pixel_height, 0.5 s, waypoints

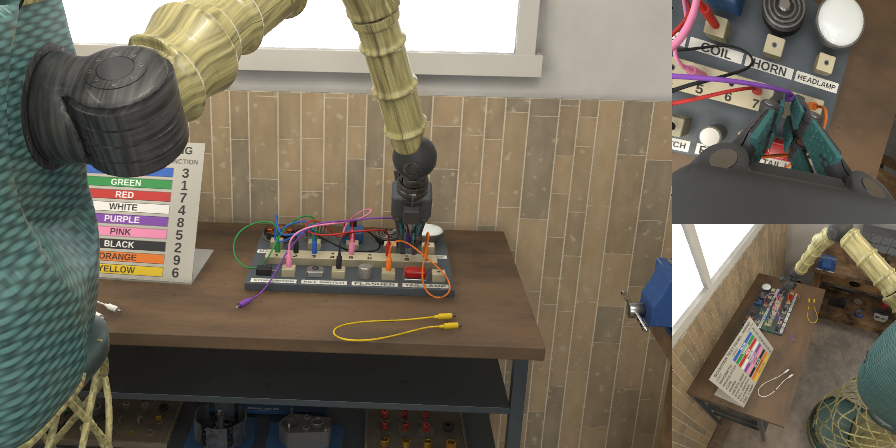R 164 691 1765, 2 91 40, 100 0 -5, 11. Base. Camera 775, 1 35 94, 100 -2 0

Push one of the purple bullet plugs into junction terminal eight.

R407244074500500500489 B500500500
